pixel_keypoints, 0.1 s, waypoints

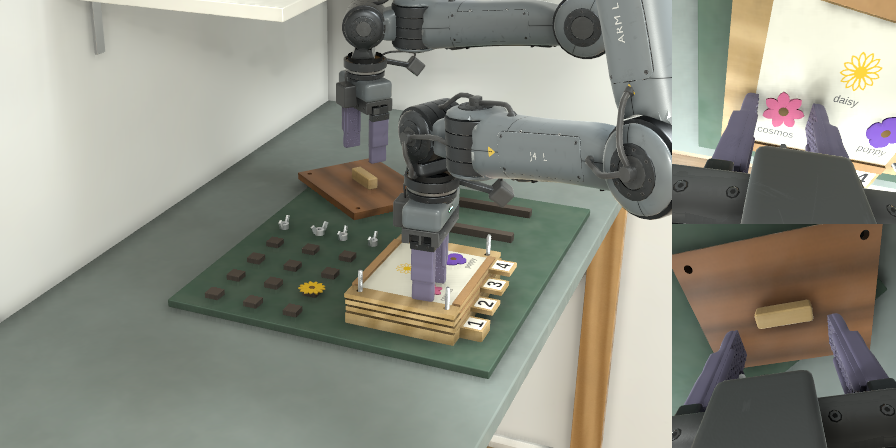R 47 -128 1853, 0 91 41, -48 -36 80, 74. L 121 75 1455, 1 91 41, 36 -39 85, 44. Base. Camera 737, -1 -91 -41

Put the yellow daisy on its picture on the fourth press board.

R528280500 L580428498584541498570571498 B500500500
